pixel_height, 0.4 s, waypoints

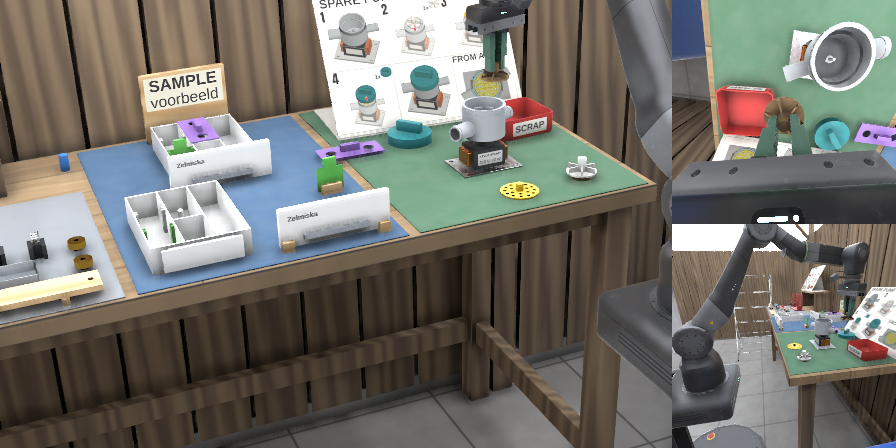R 277 680 2064, 0 100 -1, -84 -1 -55, 14. Base. Camera 850, -2 44 90, 100 5 0

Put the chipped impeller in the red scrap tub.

R505071113501517500486 B500500500
